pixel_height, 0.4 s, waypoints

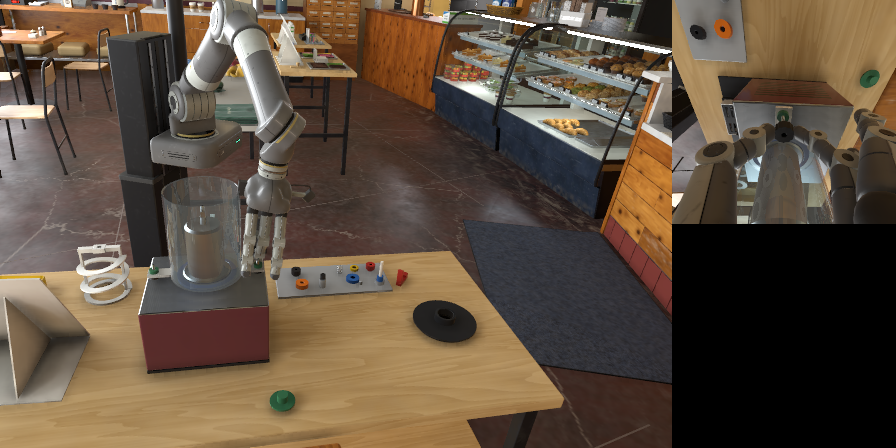R -141 559 934, -17 98 -5, 20 -2 -98, 21, tips 0 -23 175, 30 99 175, 0 21 178, -30 102 174. Base. Camera 787, 3 47 88, 100 -6 0

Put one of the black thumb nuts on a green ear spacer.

R257250216500500500485t500507498i500500500m500489497r500506496 B500500500
